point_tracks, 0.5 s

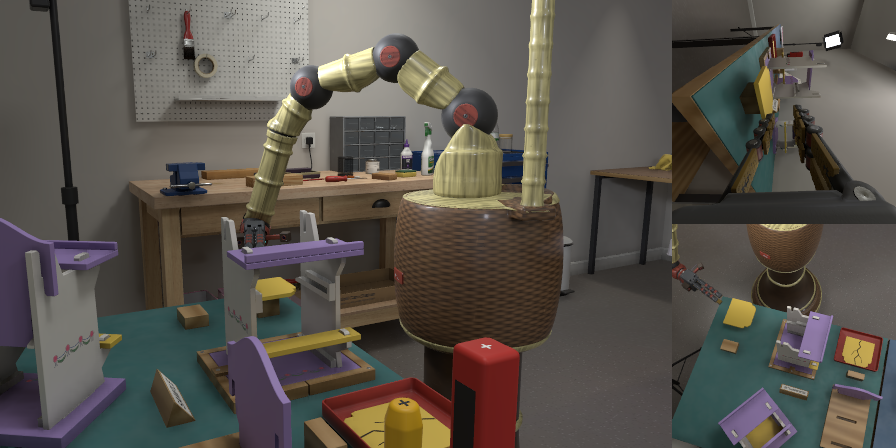R -187 74 1349, 13 22 -97, 1 -98 -22, 30. Camera 419, 0 -98 -19
0: (253.8, 242.0, 1.465)
1: (253.8, 265.6, 1.355)
2: (253.4, 244.6, 1.344)

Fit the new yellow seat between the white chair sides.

0: (253.8, 260.4, 1.449)
1: (253.7, 284.5, 1.337)
2: (253.4, 265.8, 1.328)
